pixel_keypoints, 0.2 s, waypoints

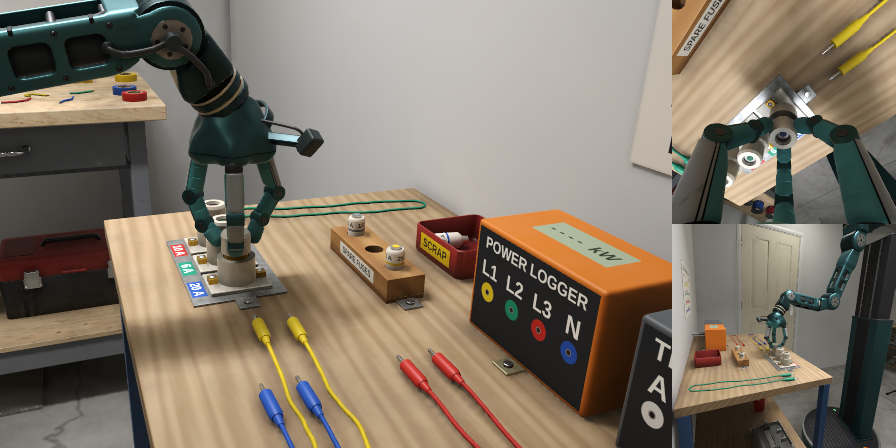R -116 14 750, -3 93 36, -76 21 -61, 28, tips 0 -24 152, 19 11 152, -18 11 152. Base. Camera 347, 3 -93 -36

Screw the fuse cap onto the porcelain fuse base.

R396364501412513494386522508t500510496i486491493m514492493 B500500500
